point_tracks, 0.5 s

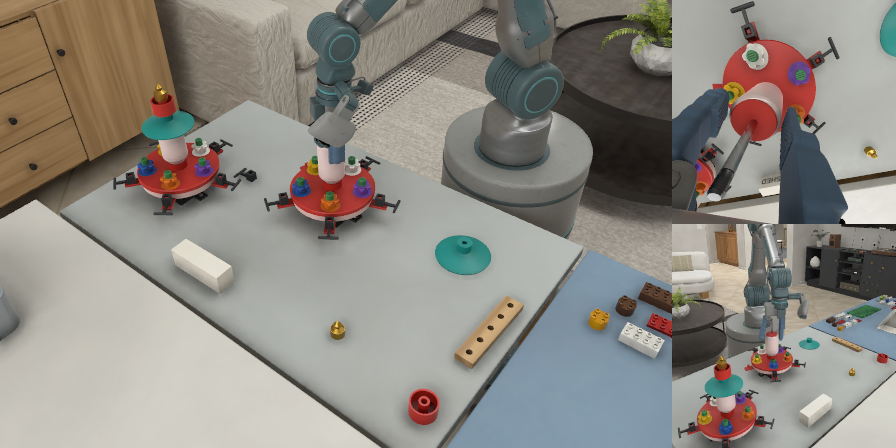R 0 -137 1241, 2 74 67, 31 64 -71, 65. Base. Camera 1640, -3 -74 -67
0: (333.8, 102.7, 1.160)
1: (328.5, 143.2, 1.271)
2: (341.7, 166.9, 1.211)
base: (0.000, 0.000, 0.000)

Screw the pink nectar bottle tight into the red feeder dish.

0: (343.5, 95.4, 1.179)
1: (323.7, 146.3, 1.264)
2: (365.3, 147.9, 1.256)
